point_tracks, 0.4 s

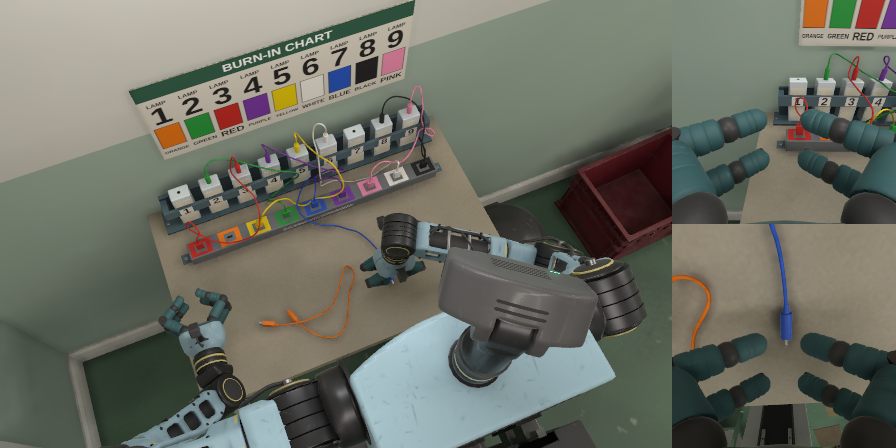R 123 111 1356, 1 41 91, 95 -29 12, 22, tips 19 -19 109, 19 19 109, -19 19 109, -19 -19 109. L -288 137 1203, -37 -80 47, 93 -34 14, 22, tips 19 19 109, 19 -19 109, -19 -19 109, -19 19 109. Base. Camera 2125, -1 -41 -91
0: (394.2, 253.4, 1.246)
1: (381.2, 275.8, 1.354)
2: (399.0, 270.0, 1.358)
3: (0.019, -0.019, 0.109)
4: (0.019, 0.019, 0.109)
5: (-0.019, 0.019, 0.109)
6: (-0.019, -0.019, 0.109)
10: (205.3, 347.0, 1.147)
11: (199.2, 288.5, 1.206)
12: (178.7, 296.2, 1.200)
13: (0.019, 0.019, 0.109)
14: (0.019, -0.019, 0.109)
15: (-0.019, -0.019, 0.109)
16: (-0.019, 0.019, 0.109)
base: (0.000, 0.000, 0.000)

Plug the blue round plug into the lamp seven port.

0: (390.5, 248.7, 1.277)
1: (379.8, 270.4, 1.385)
2: (393.8, 265.9, 1.389)
3: (0.019, -0.015, 0.107)
4: (0.019, 0.013, 0.106)
5: (-0.019, 0.013, 0.106)
6: (-0.019, -0.013, 0.106)
14: (0.019, -0.020, 0.109)
15: (-0.019, -0.020, 0.109)
